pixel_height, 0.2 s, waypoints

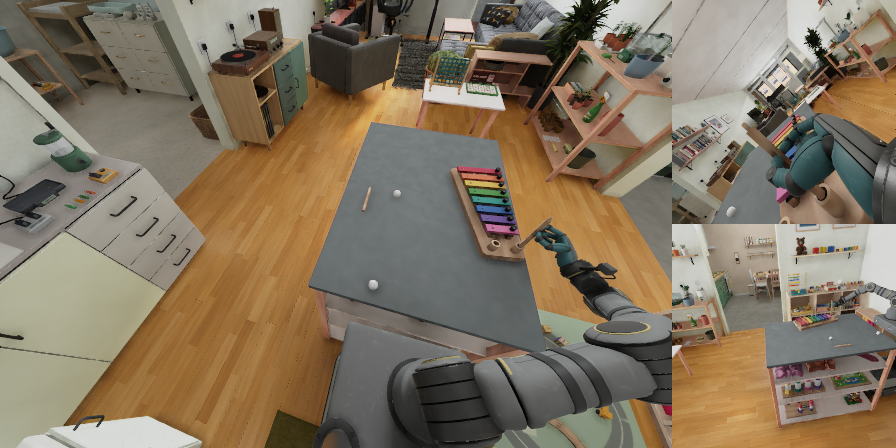R 574 533 376, -77 -4 64, 63 5 77, 2, tips 17 28 91, 17 47 91, 5 37 53. Base. Head 15 52. Camera 663, 0 80 60, 100 0 0

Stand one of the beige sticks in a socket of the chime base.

R532231122500500500498t499507496i501493495m500500500 B500500500 E499500
